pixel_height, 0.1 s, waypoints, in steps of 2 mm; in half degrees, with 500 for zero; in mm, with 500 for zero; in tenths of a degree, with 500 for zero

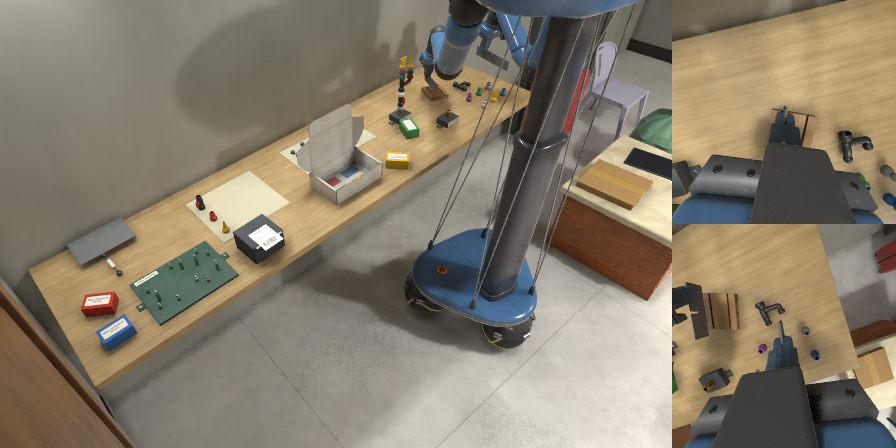R 592 974 2032, -13 97 22, 88 1 48, 2. L 365 1083 2045, -9 94 32, 95 -1 30, 2. Base. Camera 2049, -3 70 71, 100 4 0

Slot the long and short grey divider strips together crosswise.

R482049537500500500498 L425062509502488479498 B500500500
